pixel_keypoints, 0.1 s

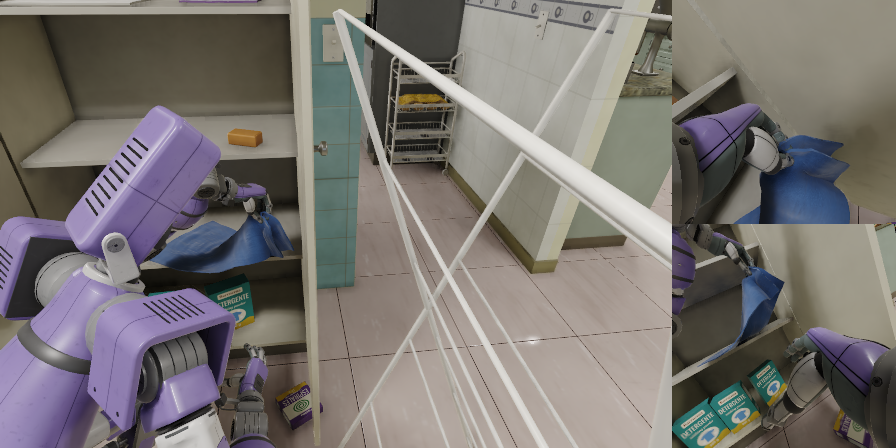R -264 365 1048, -69 2 73, 57 -60 56, 93, tips 15 -7 124, 21 101 125, 4 101 125, -12 102 121. L -212 -19 1166, 18 73 65, -66 58 -47, 1, tips 17 -39 124, 22 -57 125, 4 -55 126, -12 -50 121. Camera 1342, 1 -84 -54

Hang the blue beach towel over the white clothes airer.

R422715487379727485413671490t500500500i500500500m500500500r500500500 L412427488424480491427476487t503468483i498518492m501512494r500500500
